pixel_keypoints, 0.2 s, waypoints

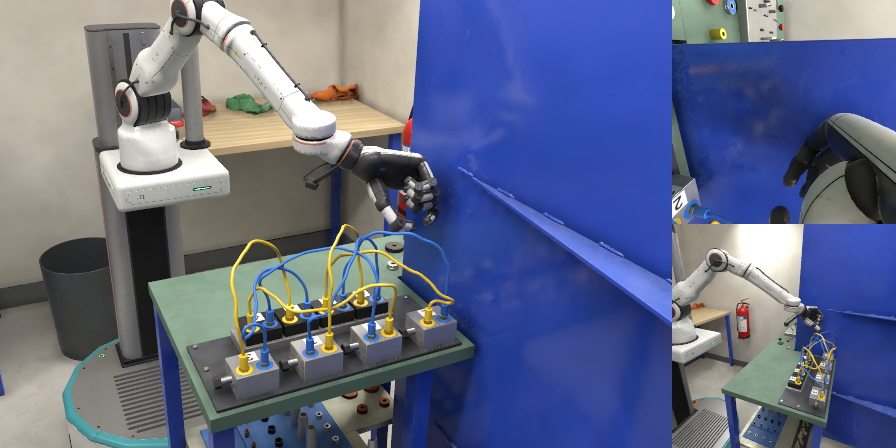R 175 7 1366, 48 83 -30, 78 -24 58, 13, tips 24 43 155, 24 92 157, 8 61 105, -14 57 94, -30 55 85. Base. Camera 787, 2 -91 -41

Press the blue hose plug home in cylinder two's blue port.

R560473504585548504596541504t500500500i500499500m500500500r500500500l501500499 B500500500
